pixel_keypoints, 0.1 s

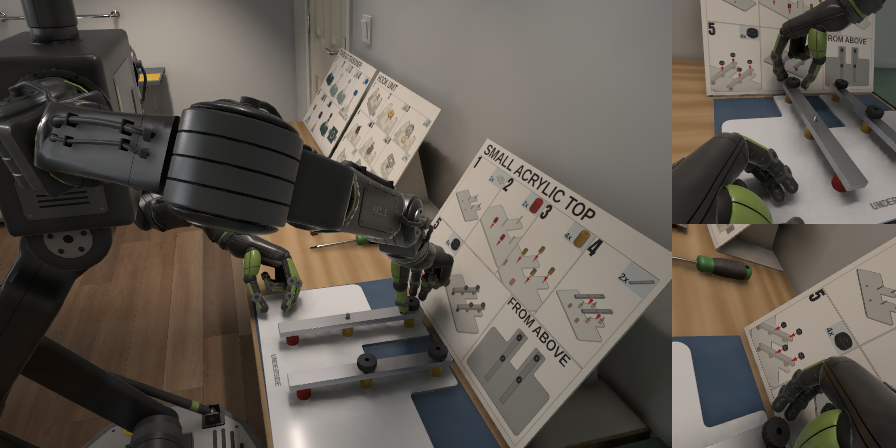R 121 120 801, 1 88 47, 57 -39 72, 33, tips 15 23 124, 23 71 125, 6 71 125, -10 40 66, -21 39 60. L -105 136 844, 16 95 -28, -98 11 -19, 20, tips 15 -29 124, 24 -64 125, 6 -65 125, -10 -40 67, -21 -39 60. Base. Camera 544, 0 -88 -47

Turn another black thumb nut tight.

R578515498570624499578598499t500500500i500500500m500499500r500500500l500500500 L431520503425624504452618505t500500500i500500500m499495503r500500499l500500500 B500500500
